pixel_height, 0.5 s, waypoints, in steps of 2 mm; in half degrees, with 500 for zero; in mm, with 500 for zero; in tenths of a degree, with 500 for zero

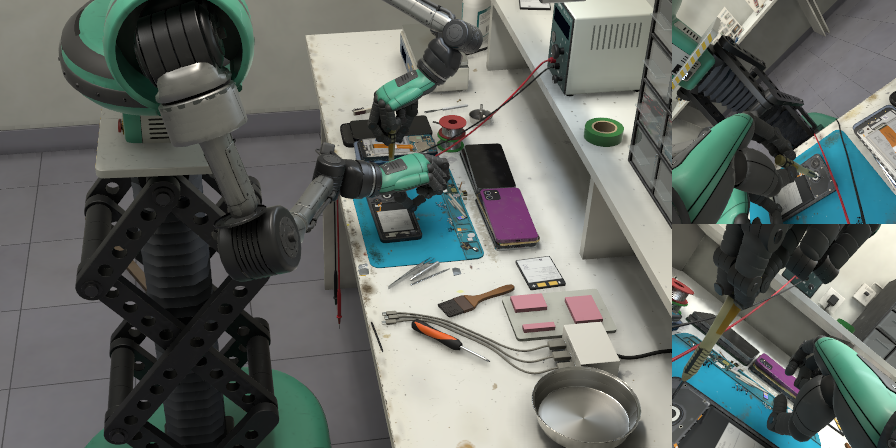R 163 1072 1591, 59 79 19, 75 -62 25, 16, tips 17 25 106, 17 68 107, 6 44 74, -10 41 66, -21 39 60. L 90 1000 1675, -5 100 -7, 99 6 12, 5, tips 15 -36 124, 23 -56 125, 7 -57 125, -10 -43 56, -22 -42 51. Base. Camera 1888, -1 58 81, 100 1 0

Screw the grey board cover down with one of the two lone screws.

R434194408t500499501i500500500m500500499r500500500l500500500 L392136444501581498495t500491497i499505498m499505498r500501501l500500500 B500500500
